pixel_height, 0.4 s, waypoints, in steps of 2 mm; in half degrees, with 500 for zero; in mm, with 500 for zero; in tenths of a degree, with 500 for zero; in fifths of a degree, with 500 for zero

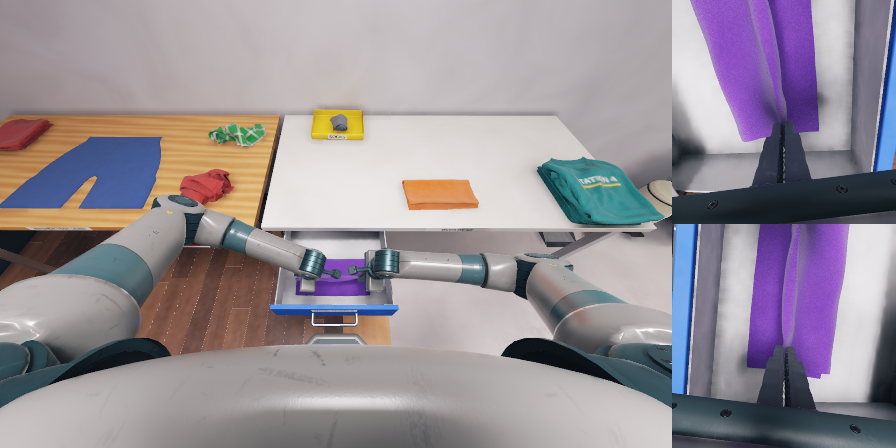R 97 832 287, -17 97 18, 3 -18 98, 4. L -116 832 287, -19 97 18, -3 18 -98, 4. Base. Head 0 57. Camera 1571, 0 84 54, 100 0 0

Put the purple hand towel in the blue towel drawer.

R360282361502500500496 L305282361502501500496 B500500500 E500500
